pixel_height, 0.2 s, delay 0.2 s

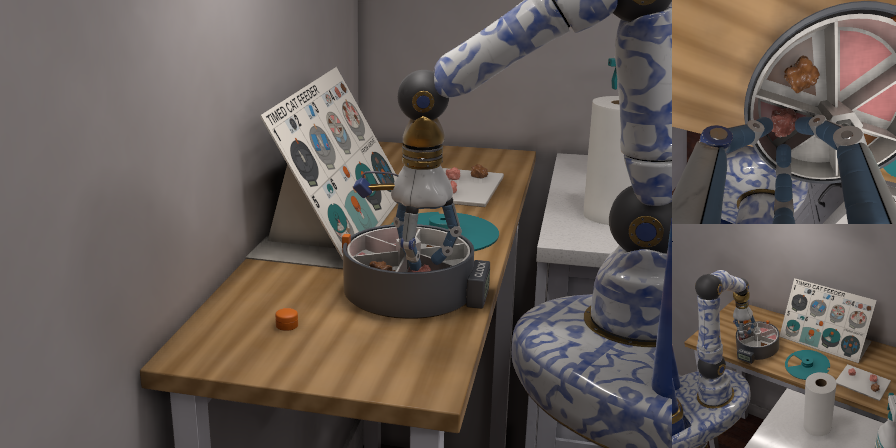R 122 553 1311, 1 100 1, 45 -1 89, 30, tips 0 -22 147, 20 11 147, -20 11 147. Base. Camera 641, -1 36 93, 100 2 0

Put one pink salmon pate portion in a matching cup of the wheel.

R420261077499500501498t500501500i499500500m502499499 B500500500
